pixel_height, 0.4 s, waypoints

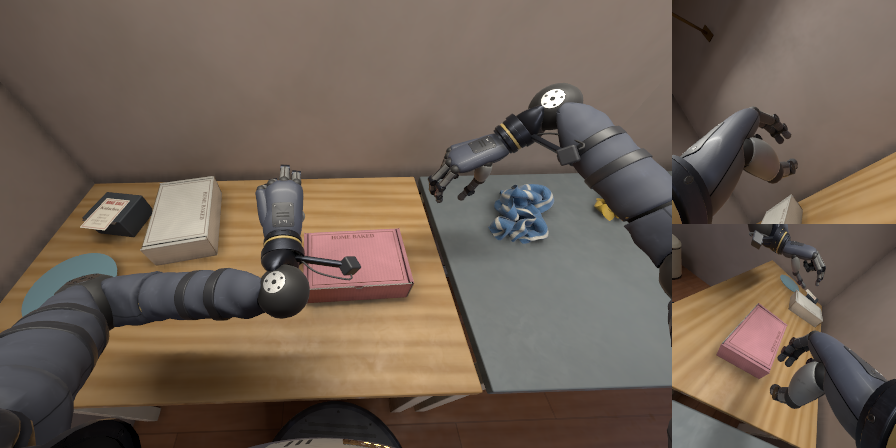R 248 412 417, -9 100 -1, -99 -9 -5, 37, tips 15 21 124, 24 73 125, 6 73 125, -10 40 66, -21 39 60. L -91 372 386, -16 55 82, -1 83 -56, 33, tips 15 -23 124, 24 -70 125, 7 -71 126, -10 -40 66, -21 -39 59. Base. Head 3 50. Camera 655, 0 77 63, 100 0 0

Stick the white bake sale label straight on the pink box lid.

R450196247501501500499t500500500i500500500m500500500r500499499l501499499 L287193286501500500501t500500500i500500500m500500500r500500500l500500500 B498500501 E499498
